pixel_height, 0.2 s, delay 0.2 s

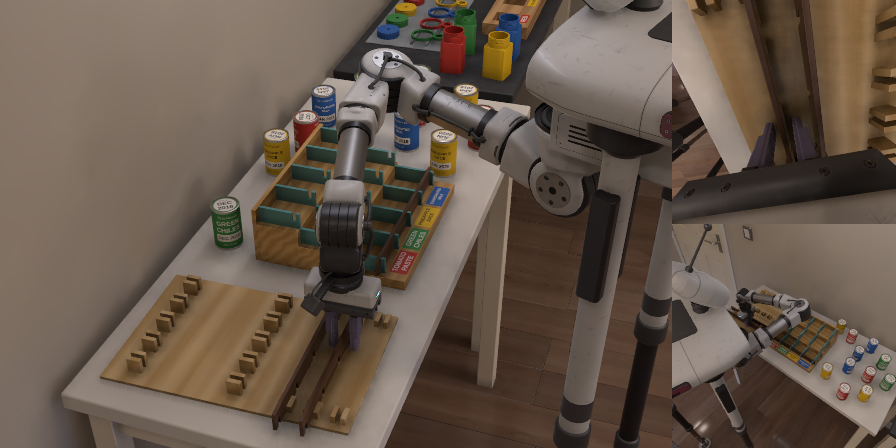R -21 1032 1156, 0 100 0, -95 0 31, 24. Base. Camera 1056, -2 57 82, 100 3 0

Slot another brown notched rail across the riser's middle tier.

R343338024500500500478 B500500500
